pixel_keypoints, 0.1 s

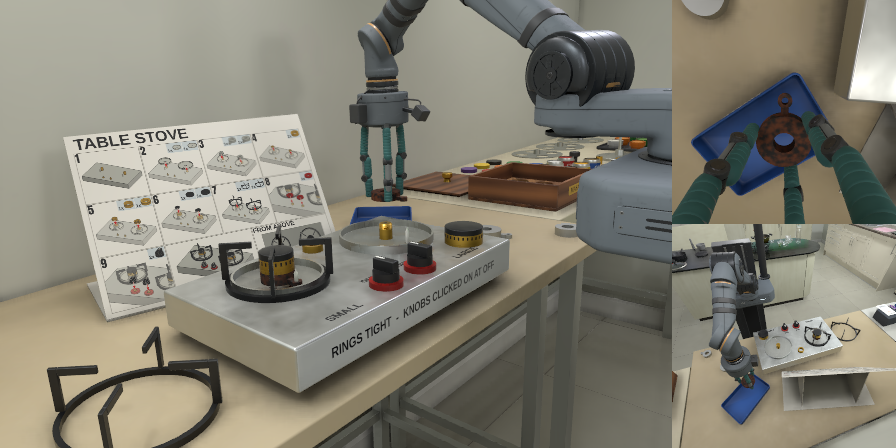R 102 -68 1173, 6 96 26, 5 25 -97, 56. Camera 356, -5 -96 -27

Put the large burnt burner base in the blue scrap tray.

R547369542546448537551458547
